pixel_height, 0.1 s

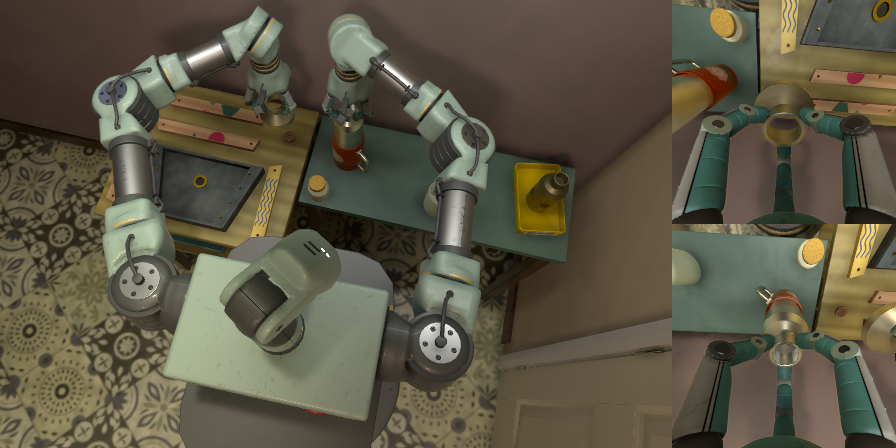R 16 997 599, 0 100 0, -75 0 66, 28, tips 0 -20 146, 20 12 146, -19 12 146. L -155 1018 633, 0 100 0, -94 0 -35, 39, tips 0 27 145, 24 -13 145, -24 -14 145. Base. Camera 1238, -1 95 31, 100 1 0

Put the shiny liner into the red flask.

R348120194500500500485t500530482i465479472m536479471 L274102221500500500485t500472485i464521474m533522477 B500500500
